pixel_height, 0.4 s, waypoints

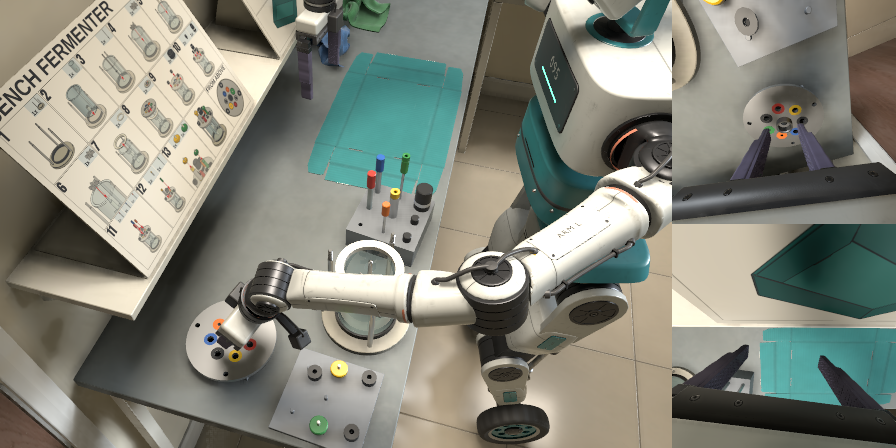R -31 741 1031, 0 100 0, 41 0 91, 128. L -181 902 490, -37 90 23, -52 0 -86, 50. Base. Camera 973, 0 77 63, 100 0 0

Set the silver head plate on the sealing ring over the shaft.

R320074232 L229332042500500500500 B500500500
